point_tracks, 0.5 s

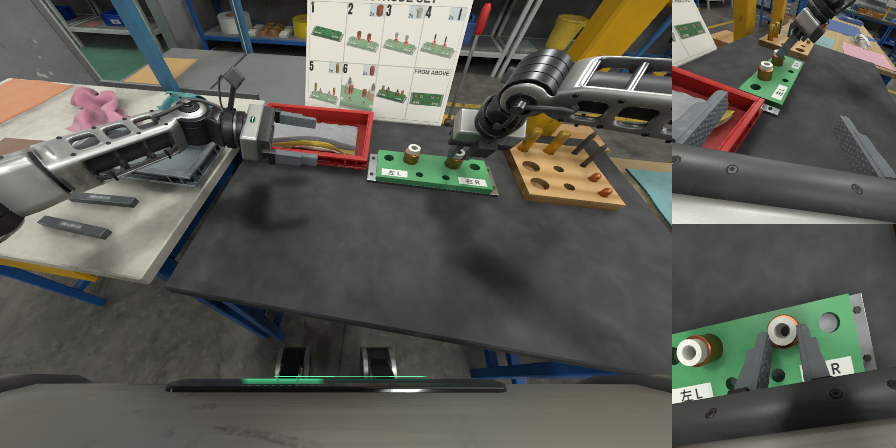R 282 -160 507, 8 13 99, 98 14 -10, 27. L -51 -167 444, 98 6 21, 7 82 -57, 110. Base. Head 0 55. Camera 1205, 0 -58 -82
0: (491.9, 121.9, 0.388)
1: (448.8, 151.2, 0.509)
2: (470.3, 153.5, 0.504)
10: (245.2, 129.6, 0.418)
11: (309.7, 160.3, 0.406)
12: (309.2, 120.5, 0.481)
base: (0.000, 0.000, 0.000)
head: (0.001, 0.958)

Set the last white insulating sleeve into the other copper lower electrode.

0: (492.1, 122.0, 0.388)
1: (445.5, 150.8, 0.509)
2: (473.8, 153.9, 0.503)
10: (245.4, 129.7, 0.419)
11: (309.9, 160.4, 0.407)
12: (309.4, 120.6, 0.481)
